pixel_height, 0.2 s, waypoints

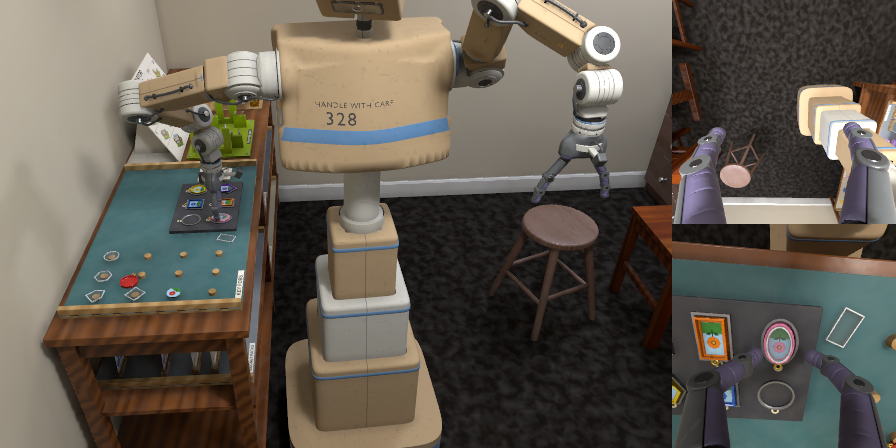R -369 1013 1503, 0 100 0, 9 0 -100, 46, tips 0 -31 146, 0 31 147. L 481 685 1063, 0 100 0, -99 0 -11, 126, tips 0 75 146, 0 -74 147. Base. Camera 1070, -1 58 82, 100 1 0

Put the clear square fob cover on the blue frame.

R208214070499489499501t500499500i500501500 L570193385500500500500 B500500500
